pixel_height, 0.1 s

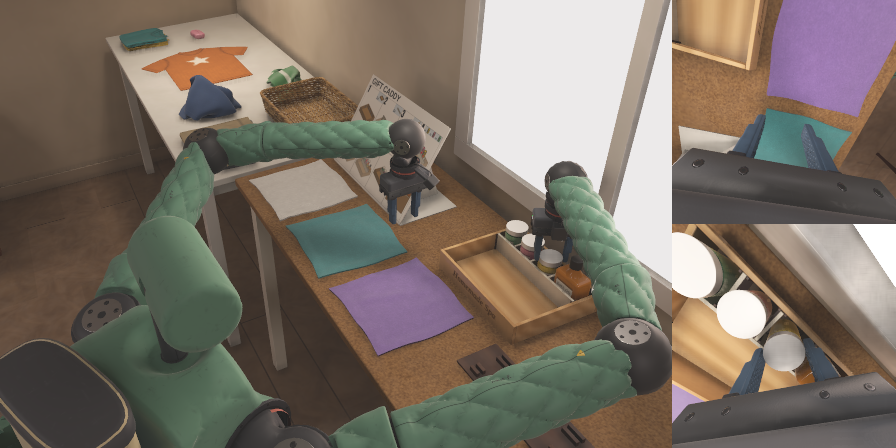R 472 968 1178, 0 100 0, 99 0 -15, 54. L 129 897 1263, 0 100 0, -90 0 -44, 51. Base. Camera 1057, -2 59 81, 100 4 0

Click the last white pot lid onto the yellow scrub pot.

R549258076500500500490 L403214160 B500500500
